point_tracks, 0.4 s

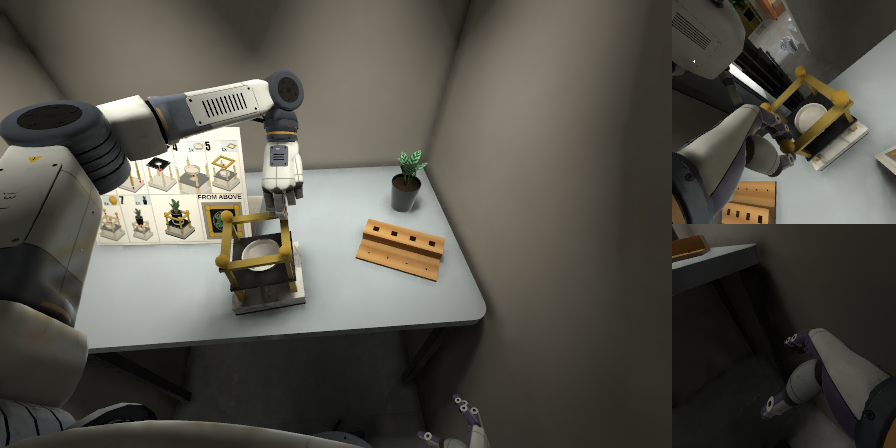R 237 438 625, -40 3 92, 83 -42 37, 96, tips 15 -12 123, 21 106 124, 4 106 125, -13 107 122, -28 104 102. L -118 -36 597, 1 67 75, -1 -75 67, 17, tips 16 -30 124, 24 -63 125, 6 -62 125, -10 -43 57, -22 -41 51. Base. Camera 1430, 0 -66 -75
0: (488.2, 456.9, 0.515)
1: (421.7, 435.0, 0.604)
2: (457.3, 400.3, 0.647)
3: (0.015, -0.012, 0.123)
4: (0.021, 0.106, 0.124)
5: (0.004, 0.106, 0.125)
6: (-0.013, 0.107, 0.122)
7: (-0.028, 0.104, 0.102)
10: (269.8, 159.6, 0.508)
11: (281.2, 200.2, 0.610)
12: (279.0, 212.5, 0.585)
13: (0.016, -0.030, 0.124)
14: (0.024, -0.063, 0.125)
15: (0.006, -0.062, 0.125)
16: (-0.010, -0.043, 0.057)
17: (-0.022, -0.041, 0.051)
base: (0.000, 0.000, 0.000)

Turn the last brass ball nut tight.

0: (488.2, 457.1, 0.515)
1: (421.7, 435.2, 0.604)
2: (457.3, 400.4, 0.647)
10: (270.2, 159.4, 0.507)
11: (281.9, 202.3, 0.604)
12: (278.0, 209.5, 0.589)
13: (0.015, -0.039, 0.122)
14: (0.023, -0.059, 0.124)
15: (0.006, -0.059, 0.124)
16: (-0.010, -0.043, 0.056)
17: (-0.022, -0.042, 0.051)
